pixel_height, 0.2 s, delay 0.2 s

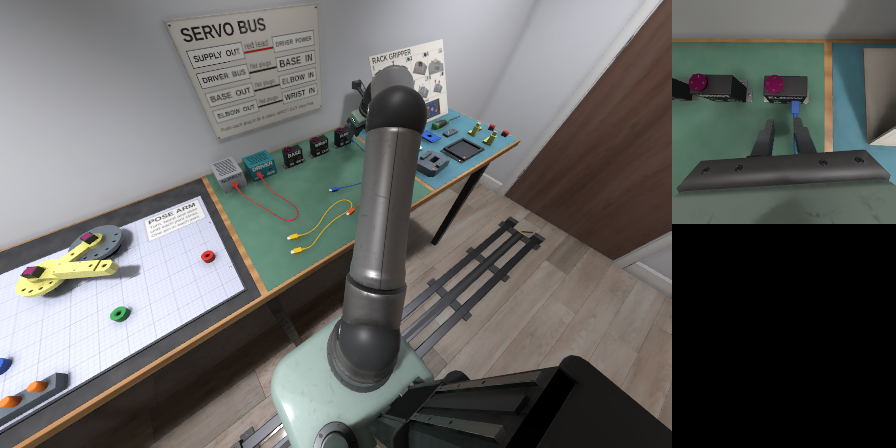R 66 455 795, -32 88 35, 74 0 67, 27. Camera 526, 0 78 62, 100 0 0

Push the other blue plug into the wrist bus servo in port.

R347150072499438498500
